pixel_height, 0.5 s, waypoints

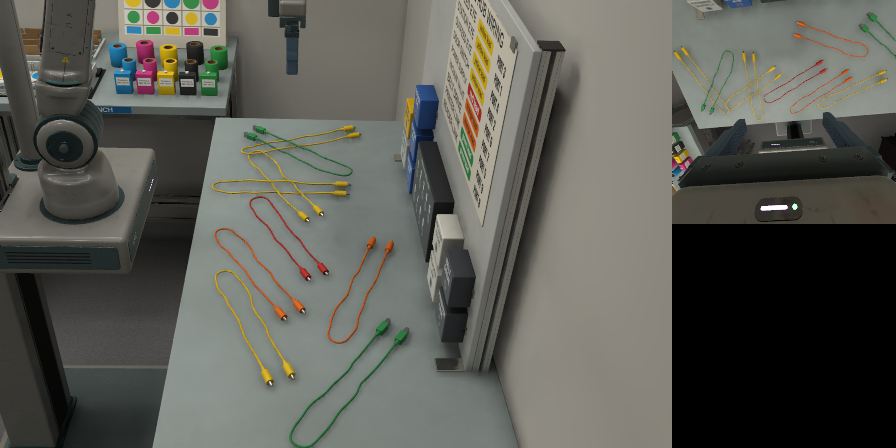R -57 567 1316, 0 100 0, 3 0 -100, 110. Base. Camera 968, 3 59 81, 100 -4 0

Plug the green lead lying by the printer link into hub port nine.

R291110282
